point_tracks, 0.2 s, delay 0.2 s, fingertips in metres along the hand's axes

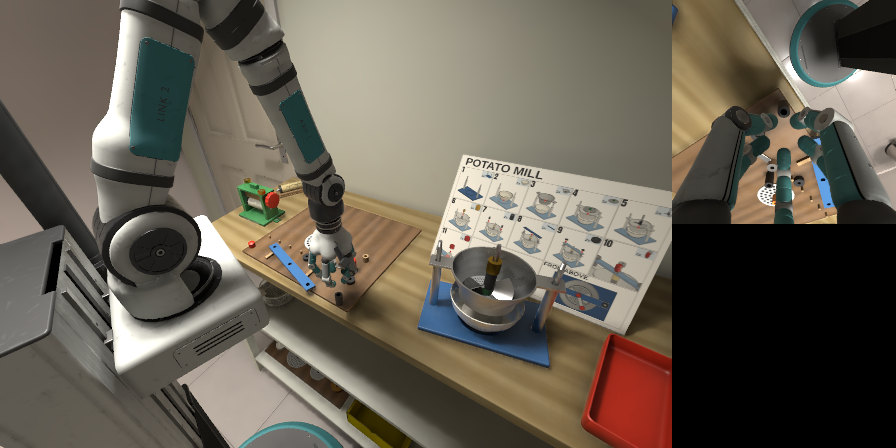R -1 130 771, 10 83 56, -80 -27 53, 36, tips 0 -25 146, 24 -8 147, 15 21 147, -16 21 147, -25 -8 146. Base. Camera 1650, -10 -82 -56
0: (329.6, 236.4, 0.704)
1: (343.4, 277.7, 0.756)
2: (326.1, 270.0, 0.786)
3 thumb: (0.000, -0.025, 0.146)
4 index: (0.024, -0.008, 0.147)
5 middle: (0.015, 0.021, 0.147)
6 ring: (-0.016, 0.021, 0.147)
7 little: (-0.025, -0.008, 0.146)
base: (0.000, 0.000, 0.000)

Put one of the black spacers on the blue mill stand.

0: (330.3, 241.3, 0.713)
1: (343.9, 282.0, 0.764)
2: (326.8, 274.0, 0.794)
3 thumb: (0.000, -0.026, 0.146)
7 little: (-0.025, -0.008, 0.147)
